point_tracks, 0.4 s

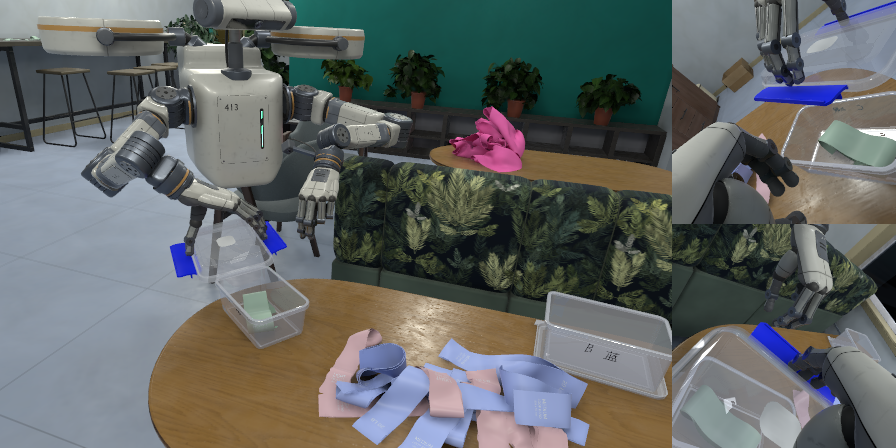R -207 33 887, 13 92 38, 90 -27 35, 96, tips 15 -22 118, 22 113 120, 4 113 122, -12 112 119, -28 104 102. L -58 15 1011, -8 97 23, 21 -20 96, 20, tips 15 -29 124, 24 -65 125, 6 -65 125, -9 -40 66, -21 -39 59. Camera 566, 4 -92 -39
0: (211.5, 180.2, 0.842)
1: (195.1, 249.4, 0.867)
2: (255.2, 232.1, 0.907)
3: (0.015, -0.022, 0.118)
4: (0.022, 0.113, 0.120)
5: (0.004, 0.113, 0.122)
6: (-0.012, 0.112, 0.119)
7: (-0.028, 0.104, 0.102)
10: (312.0, 174.8, 0.984)
11: (310.7, 228.2, 1.030)
12: (305.7, 232.2, 0.991)
13: (0.015, -0.029, 0.124)
14: (0.024, -0.065, 0.125)
15: (0.006, -0.065, 0.125)
16: (-0.009, -0.040, 0.066)
17: (-0.021, -0.039, 0.059)

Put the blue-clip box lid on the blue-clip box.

0: (243.3, 207.4, 0.876)
1: (222.7, 273.9, 0.890)
2: (276.6, 256.6, 0.950)
3: (0.012, -0.010, 0.121)
4: (0.022, 0.104, 0.123)
5: (0.004, 0.103, 0.124)
6: (-0.011, 0.104, 0.122)
10: (312.6, 174.9, 0.984)
11: (311.5, 227.9, 1.032)
12: (305.9, 232.4, 0.991)
13: (0.015, -0.027, 0.125)
14: (0.024, -0.066, 0.126)
16: (-0.010, -0.040, 0.066)
17: (-0.021, -0.039, 0.060)
